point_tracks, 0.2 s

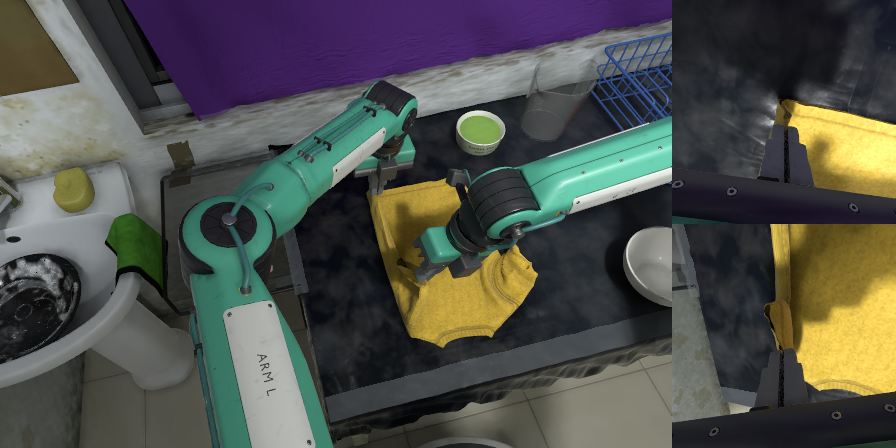R 146 81 739, -32 52 79, 90 -9 42, 2. L 80 -73 897, -2 54 84, 97 -18 14, 2. Base. Camera 1536, -6 -53 -85
0: (463.6, 236.3, 0.644)
1: (418.2, 273.2, 0.735)
2: (429.2, 271.4, 0.744)
10: (381.8, 145.4, 0.796)
11: (380.5, 185.8, 0.899)
12: (369.9, 187.7, 0.896)
base: (0.000, 0.000, 0.000)

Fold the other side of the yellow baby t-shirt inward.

0: (478.9, 233.8, 0.652)
1: (429.3, 271.2, 0.739)
2: (439.9, 269.8, 0.750)
10: (389.9, 144.2, 0.800)
11: (384.3, 185.5, 0.901)
12: (374.1, 186.9, 0.897)
